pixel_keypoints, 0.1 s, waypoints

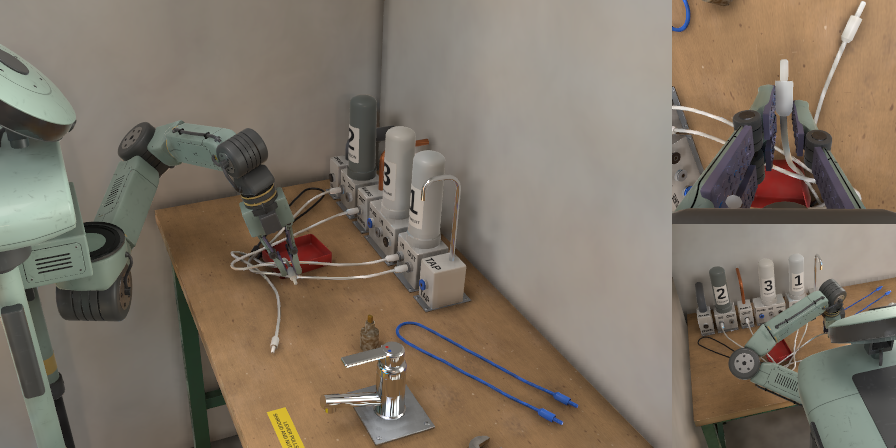R -91 77 1460, 30 82 49, -93 37 -6, 13. Base. Camera 949, 1 -86 -51

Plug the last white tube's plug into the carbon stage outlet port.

R419437495456497503448507503 B500500500
